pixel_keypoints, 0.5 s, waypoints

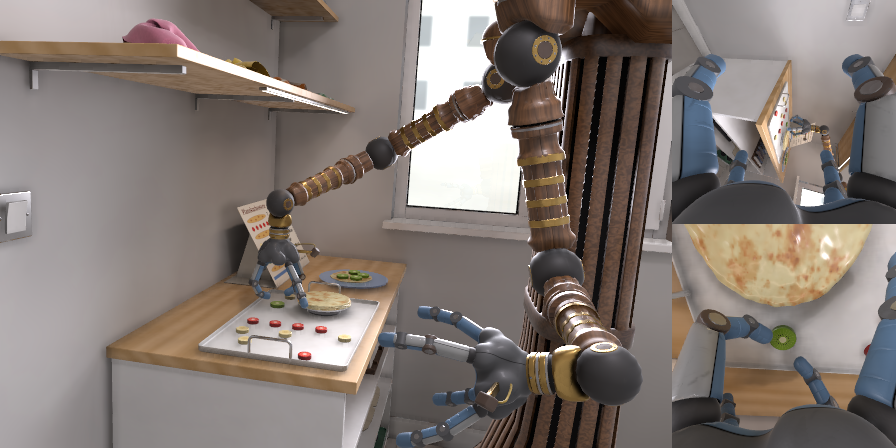R -175 217 1636, -5 99 16, -80 6 -59, 49, tips 0 -34 164, 146 0 157, 0 35 164, -146 0 158. L 132 241 891, -85 13 52, -48 -61 -63, 195, tips 0 110 179, 110 0 179, 0 -110 179, -110 0 179. Base. Camera 512, 5 -99 -16

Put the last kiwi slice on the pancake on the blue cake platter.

R442563503452618505430624502t500500500i500500501m500500500r500500500 L652720500552672500603759500m500500500 B500500500
